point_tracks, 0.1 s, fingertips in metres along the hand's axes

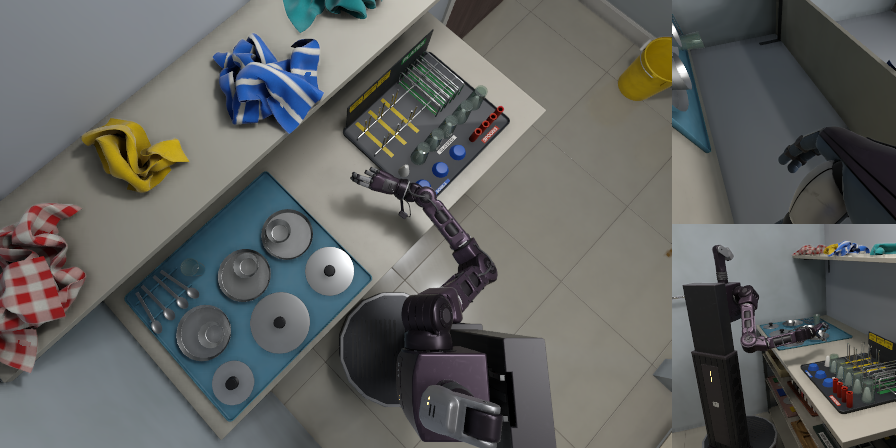R 83 -143 1222, -62 -40 68, -72 -5 -69, 62, tips 12 2 104, 20 77 105, 5 77 105, -8 34 55, -18 33 50. Base. Camera 1290, 0 -21 -98
0: (388.9, 190.3, 1.141)
1: (370.3, 178.9, 1.250)
2: (352.4, 175.3, 1.194)
3 thumb: (0.012, 0.002, 0.104)
4 index: (0.020, 0.077, 0.105)
5 middle: (0.005, 0.077, 0.105)
6 ring: (-0.008, 0.034, 0.055)
7 little: (-0.018, 0.033, 0.050)
base: (0.000, 0.000, 0.000)

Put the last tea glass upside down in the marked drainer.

0: (375.4, 192.3, 1.137)
1: (355.7, 185.8, 1.249)
2: (338.4, 179.0, 1.190)
4 index: (0.020, 0.078, 0.105)
6 ring: (-0.009, 0.034, 0.055)
7 little: (-0.018, 0.033, 0.049)
